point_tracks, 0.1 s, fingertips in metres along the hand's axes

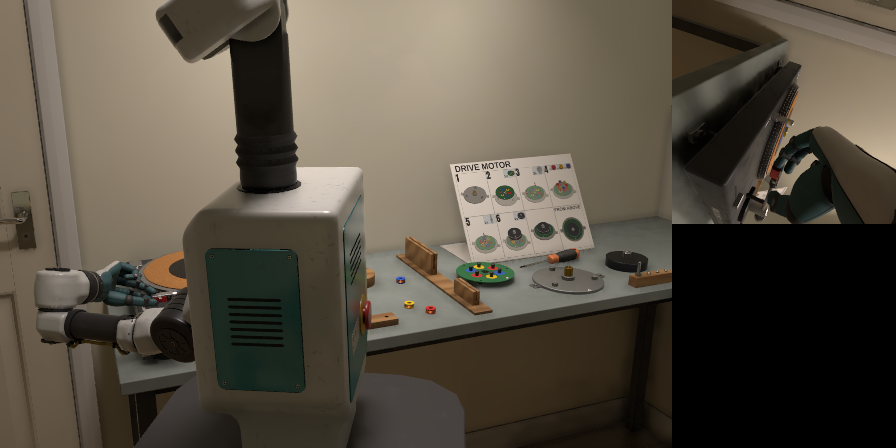R -386 154 1508, 86 26 44, -37 -27 89, 28, tips 15 25 124, 24 67 124, 6 69 125, -10 40 66, -21 39 60. Base. Camera 716, -1 -96 -29
0: (90.4, 284.1, 1.455)
1: (150.3, 301.5, 1.486)
2: (147.0, 293.1, 1.529)
3 thumb: (0.015, 0.025, 0.124)
4 index: (0.024, 0.067, 0.124)
5 middle: (0.006, 0.069, 0.125)
6 ring: (-0.010, 0.040, 0.066)
7 little: (-0.021, 0.039, 0.060)
base: (0.000, 0.000, 0.000)

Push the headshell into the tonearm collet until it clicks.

0: (99.5, 283.9, 1.463)
1: (159.1, 301.0, 1.491)
2: (156.1, 292.4, 1.535)
3 thumb: (0.016, 0.024, 0.124)
4 index: (0.023, 0.070, 0.126)
7 little: (-0.021, 0.039, 0.059)
